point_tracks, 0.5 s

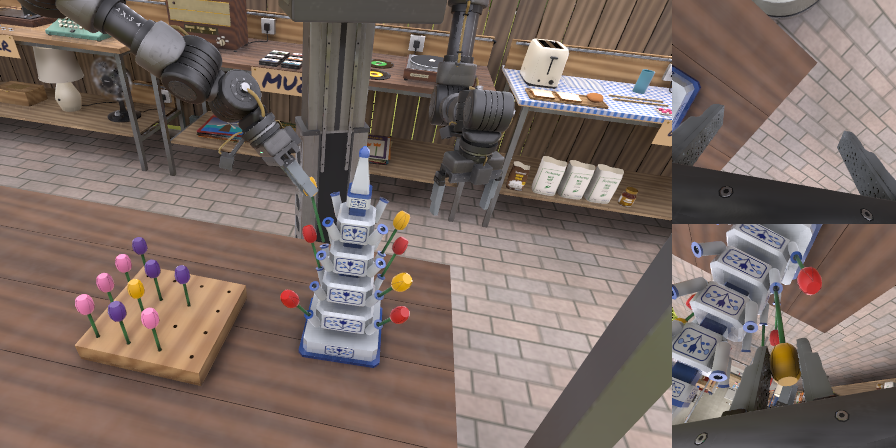R -54 -67 787, 59 74 34, -34 -15 93, 26. L 264 -39 878, -7 81 59, 96 -11 26, 110. Camera 691, 7 -81 -59
0: (266.1, 136.9, 0.747)
1: (310.1, 188.4, 0.766)
2: (303.4, 186.8, 0.808)
10: (474.0, 153.5, 0.807)
11: (485.5, 201.5, 0.895)
12: (431.6, 207.7, 0.861)

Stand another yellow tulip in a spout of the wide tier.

0: (267.9, 143.7, 0.749)
1: (311.1, 195.0, 0.772)
2: (305.2, 193.2, 0.808)
10: (474.0, 153.5, 0.807)
11: (485.6, 201.6, 0.895)
12: (431.7, 207.7, 0.861)
